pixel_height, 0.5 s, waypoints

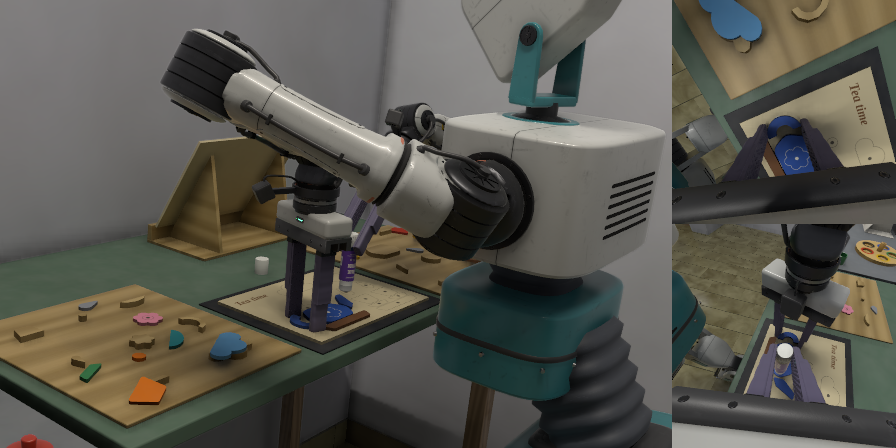R 55 351 1242, -36 68 -64, -87 0 49, 23. L -5 449 1168, 0 100 0, -60 0 80, 53. Camera 469, 2 25 97, 100 -9 0

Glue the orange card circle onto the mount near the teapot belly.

R338242116500500500477 L305314021500500500515
